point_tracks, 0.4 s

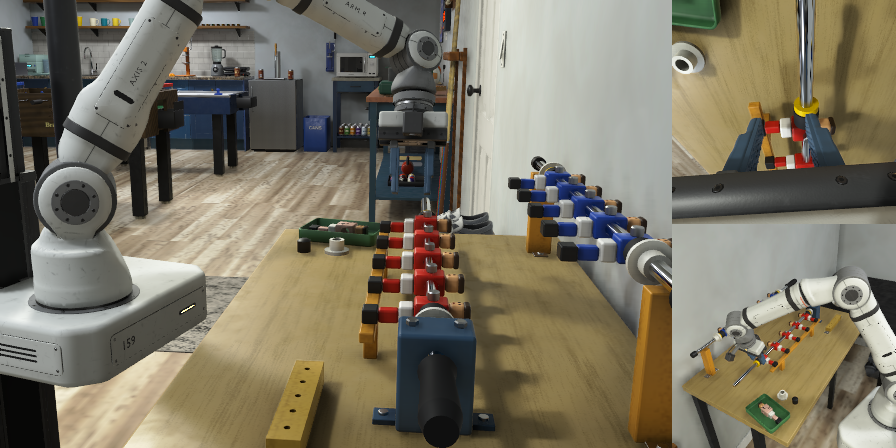R 122 -61 1166, -5 99 -13, 99 3 -12, 41. Camera 331, 0 -97 -23
0: (412.6, 114.2, 1.182)
1: (391.4, 185.2, 1.169)
2: (429.1, 186.1, 1.162)

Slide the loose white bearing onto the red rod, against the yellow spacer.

0: (382.6, 107.2, 1.155)
1: (362.2, 180.7, 1.180)
2: (399.4, 181.7, 1.172)
